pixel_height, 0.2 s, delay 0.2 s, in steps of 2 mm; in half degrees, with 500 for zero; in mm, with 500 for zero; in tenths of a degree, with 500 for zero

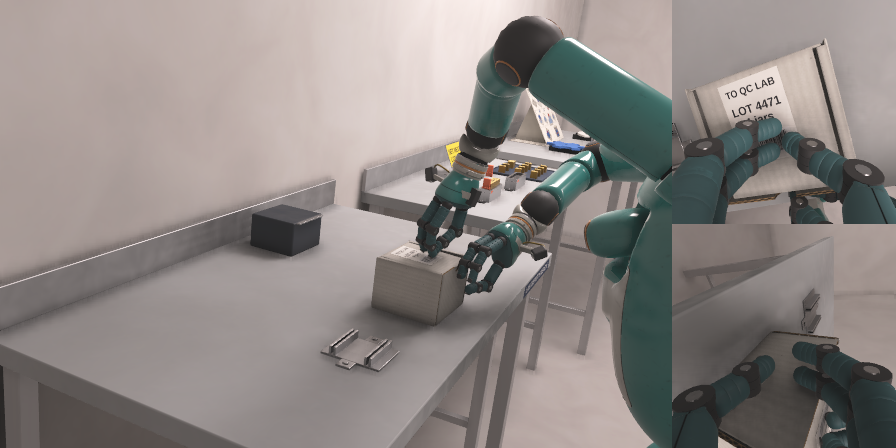R 283 426 1189, -63 47 -62, -33 -88 -33, 14, tips 0 -16 145, 12 15 146, -12 15 147. L 216 382 1230, -27 96 0, 74 21 63, 0, tips 0 7 144, 12 -10 146, -12 -10 147. Base. Camera 1355, 3 28 96, 100 -9 0

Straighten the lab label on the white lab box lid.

R469280464500500500499t500501500i500501500 L401239491500500499505t500505502i500501500m500500500 B500500500
